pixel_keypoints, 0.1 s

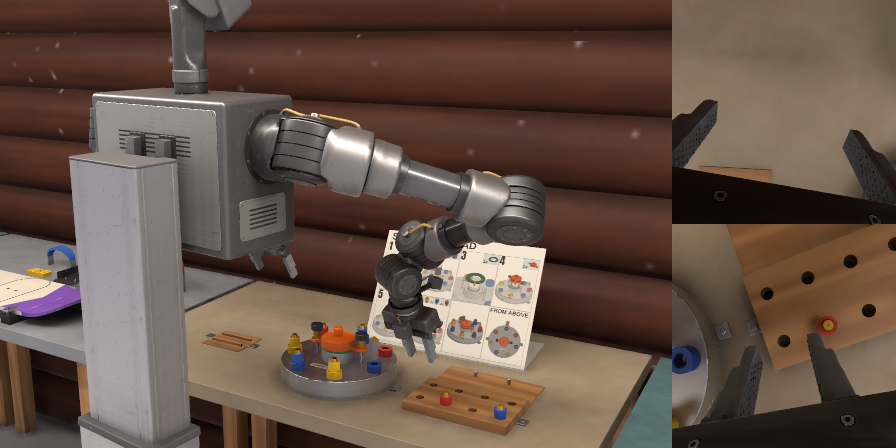R 179 270 1695, 27 80 53, 78 14 -62, 40. L -159 118 2137, 29 77 56, 79 14 -60, 110. Base. Camera 788, -1 -97 -23

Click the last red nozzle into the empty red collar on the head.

R588644497593702497615714493 L424513500458571500422559500 B500500500
